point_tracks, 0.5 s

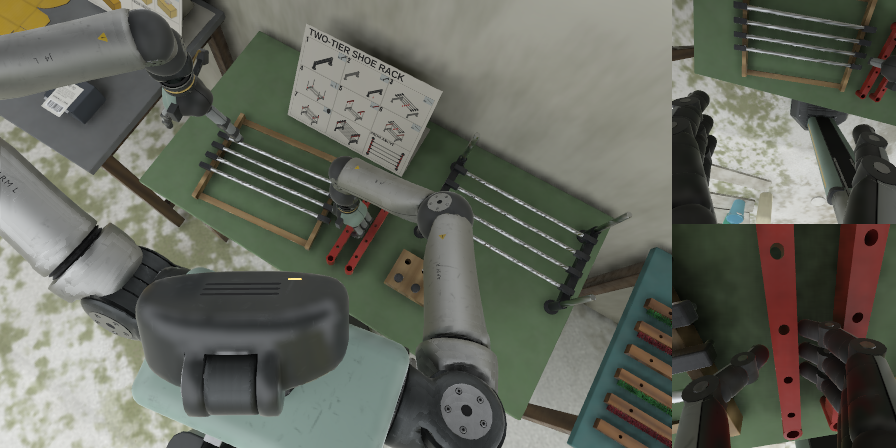R 46 -2 1275, 10 34 93, 84 47 -26, 27, tips 0 -23 145, 23 21 147, 0 21 147, -23 21 147. L -276 -207 918, 1 29 96, 93 34 -11, 126, tips 0 76 145, 23 -74 147, 0 -74 147, -23 -74 147. Base. Camera 1260, -1 -29 -96
0: (347.8, 206.9, 1.163)
1: (344.0, 218.7, 1.281)
2: (357.6, 226.2, 1.269)
3: (0.000, -0.023, 0.145)
4: (0.023, 0.021, 0.147)
5: (0.000, 0.021, 0.147)
6: (-0.023, 0.021, 0.147)
10: (184.3, 90.9, 0.804)
11: (235.1, 135.2, 0.910)
12: (172.3, 113.2, 0.926)
13: (0.000, 0.076, 0.145)
14: (0.023, -0.074, 0.147)
15: (0.000, -0.074, 0.147)
16: (-0.023, -0.074, 0.147)
base: (0.000, 0.000, 0.000)

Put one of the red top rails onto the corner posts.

0: (347.9, 206.9, 1.163)
1: (347.3, 220.4, 1.279)
2: (354.5, 224.3, 1.272)
3: (0.000, -0.016, 0.144)
4: (0.023, 0.014, 0.147)
5: (0.000, 0.014, 0.147)
6: (-0.023, 0.013, 0.147)
10: (184.1, 91.1, 0.804)
11: (235.0, 135.3, 0.910)
12: (172.1, 113.3, 0.926)
